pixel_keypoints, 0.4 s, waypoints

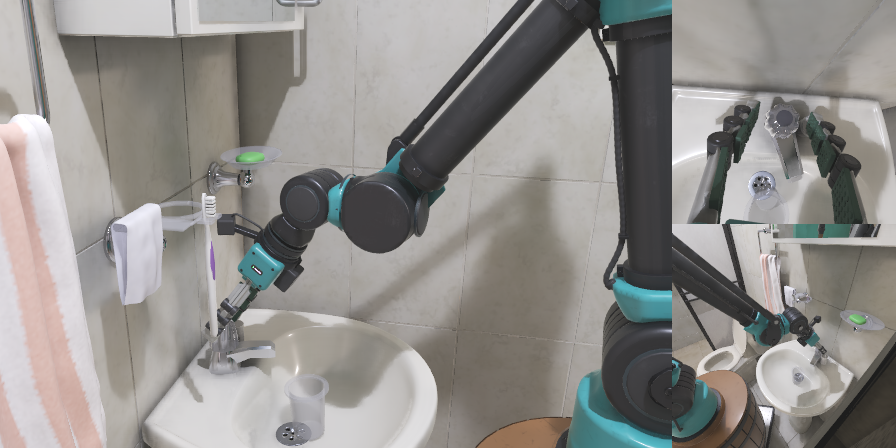R -168 145 897, -55 70 45, 33 -31 89, 56. Camera 1288, 1 -94 -33

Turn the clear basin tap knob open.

R428563499381652515396631485
